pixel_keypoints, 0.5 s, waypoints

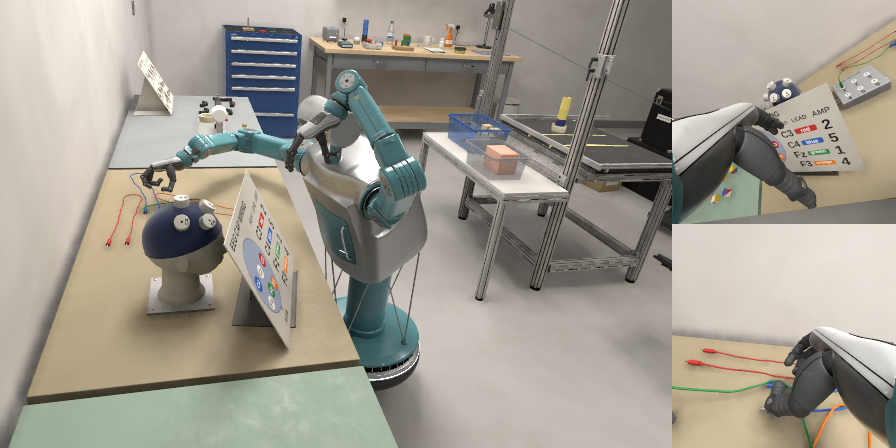R -602 -109 1727, -16 95 -26, -97 -20 -14, 17, tips 18 24 106, 17 69 108, 6 44 74. L -71 -161 1356, -8 89 45, 83 -18 52, 96, tips 15 12 123, 21 -106 124, 4 -106 125. Base. Camera 793, 8 -89 -45

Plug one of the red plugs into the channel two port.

R329401500327453500313448500t499500499i499500500m500501499 L475340500491403500453411500 B515490537
